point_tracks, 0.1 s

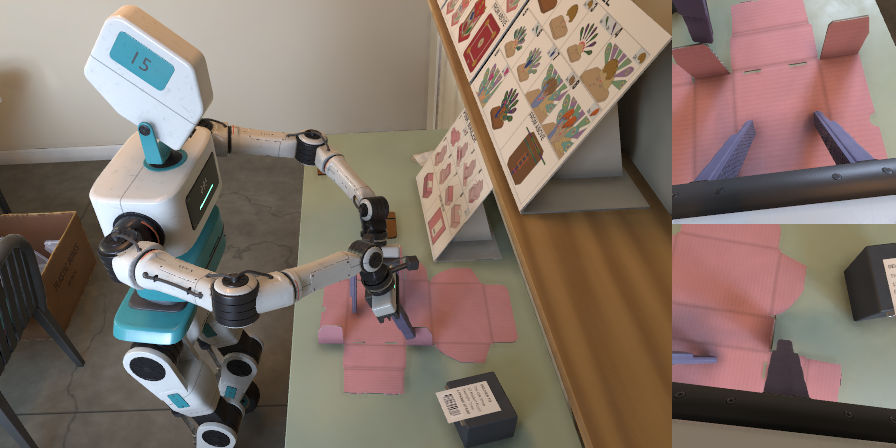R 172 255 1430, 43 72 54, -7 63 -78, 0. L 99 216 1573, 1 99 17, -100 0 9, 90. Base. Camera 1171, -6 -78 -62
0: (388.7, 298.2, 1.365)
1: (408.1, 328.5, 1.438)
2: (408.3, 335.0, 1.422)
10: (373.2, 261.5, 1.552)
11: (352.1, 306.6, 1.578)
12: (394.8, 307.2, 1.568)
base: (0.000, 0.000, 0.000)

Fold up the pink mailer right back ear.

0: (372.9, 294.1, 1.351)
1: (393.2, 318.5, 1.440)
2: (393.4, 338.1, 1.393)
10: (372.8, 257.8, 1.546)
11: (359.8, 303.1, 1.571)
12: (387.1, 303.1, 1.565)
